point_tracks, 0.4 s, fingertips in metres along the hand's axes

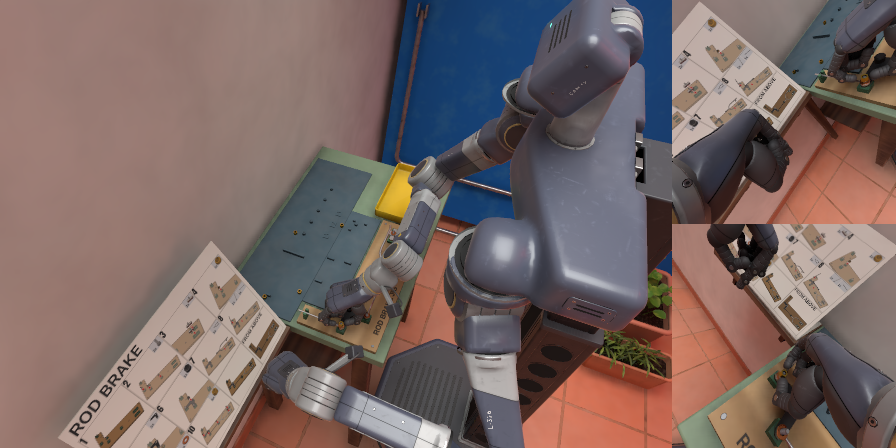R 9 239 1080, -9 73 67, -99 -1 -12, 8, tips 17 31 106, 18 63 108, 7 43 71, -9 40 62, -21 39 56. L -86 333 950, 1 65 76, 66 57 -49, 0, tips 21 -44 80, 18 -47 124, 6 -44 74, -10 -40 66, -22 -39 60. Base. Camera 1005, 0 -65 -76
0: (344.1, 291.9, 0.999)
1: (344.6, 323.9, 1.082)
2: (333.1, 324.1, 1.078)
3 thumb: (0.017, 0.031, 0.106)
4 index: (0.018, 0.063, 0.108)
5 middle: (0.007, 0.043, 0.071)
6 ring: (-0.009, 0.040, 0.062)
7 little: (-0.021, 0.039, 0.056)
10: (289.0, 358.7, 0.859)
11: (296.9, 386.7, 0.945)
12: (290.9, 379.6, 0.955)
13 thumb: (0.021, -0.044, 0.080)
14 index: (0.018, -0.047, 0.124)
15 middle: (0.006, -0.044, 0.074)
16 ring: (-0.010, -0.040, 0.066)
17 little: (-0.022, -0.039, 0.060)
base: (0.000, 0.000, 0.000)

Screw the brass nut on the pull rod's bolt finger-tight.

0: (341.5, 294.3, 0.994)
1: (344.6, 323.5, 1.082)
2: (333.1, 324.1, 1.079)
4 index: (0.018, 0.063, 0.107)
5 middle: (0.007, 0.043, 0.074)
6 ring: (-0.009, 0.040, 0.066)
7 little: (-0.021, 0.039, 0.058)
10: (288.9, 358.7, 0.859)
11: (296.8, 386.7, 0.945)
12: (290.9, 379.6, 0.955)
14 index: (0.018, -0.048, 0.125)
